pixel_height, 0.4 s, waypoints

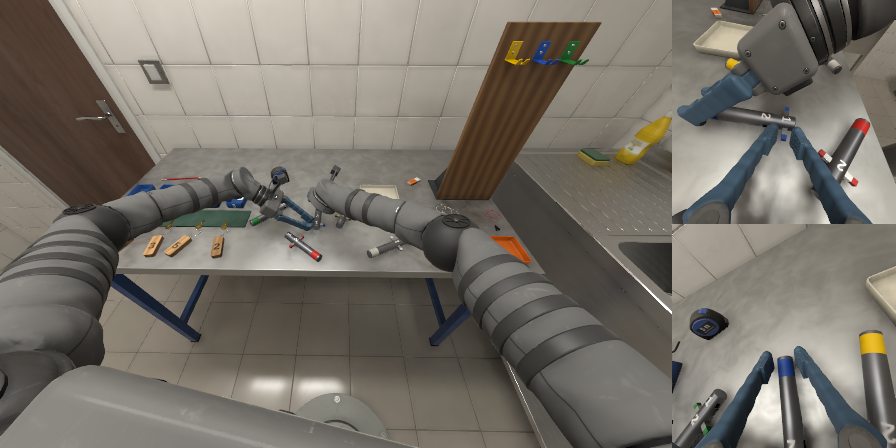R -58 551 666, -14 65 75, 96 26 -4, 32. L -97 557 544, 77 64 -4, -5 -1 -100, 20. Head 11 46. Camera 578, 0 72 69, 100 0 0

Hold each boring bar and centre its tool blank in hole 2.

R320198027500499500480 L307222021501499500480 E500500
